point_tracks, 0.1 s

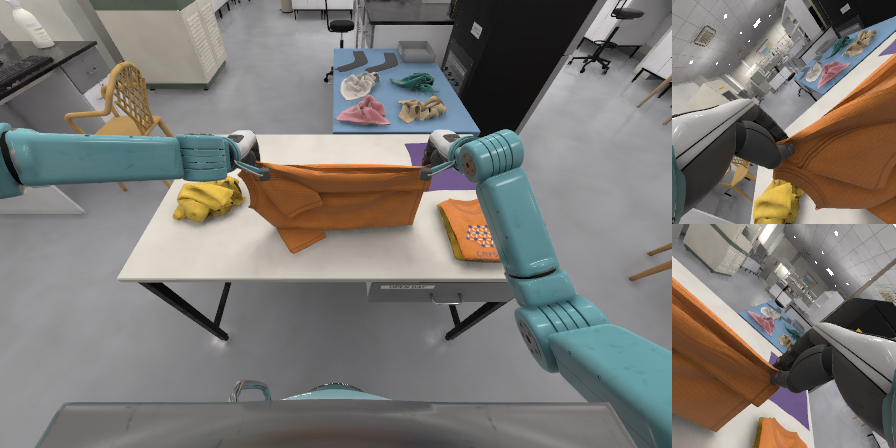R 226 -143 610, 0 31 95, -1 -95 31, 0, tips 15 36 125, 22 50 126, 6 51 126. L -194 -141 608, 0 32 95, 0 95 -32, 0, tips 16 -45 121, 16 -59 125, 3 -54 124. Base. Head 0 52. Camera 1446, 0 -62 -79
0: (448.4, 132.2, 0.496)
1: (427.7, 168.0, 0.607)
2: (426.7, 160.9, 0.613)
3: (0.015, 0.036, 0.125)
4: (0.022, 0.050, 0.126)
5: (0.006, 0.051, 0.126)
10: (237.2, 132.7, 0.494)
11: (255.0, 168.7, 0.605)
12: (255.8, 161.6, 0.611)
13: (0.016, -0.045, 0.121)
14: (0.016, -0.059, 0.125)
15: (0.003, -0.054, 0.124)
base: (0.000, 0.000, 0.000)
head: (0.000, 0.906)

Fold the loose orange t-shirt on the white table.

0: (443.2, 134.9, 0.520)
1: (424.1, 168.8, 0.631)
2: (423.2, 161.9, 0.637)
3: (0.020, 0.073, 0.106)
4: (0.018, 0.026, 0.112)
5: (0.005, 0.039, 0.118)
10: (241.6, 135.4, 0.518)
11: (258.0, 169.5, 0.629)
12: (258.7, 162.6, 0.635)
13: (0.020, -0.068, 0.109)
14: (0.020, -0.037, 0.116)
15: (0.005, -0.046, 0.119)
head: (-0.002, 0.906)
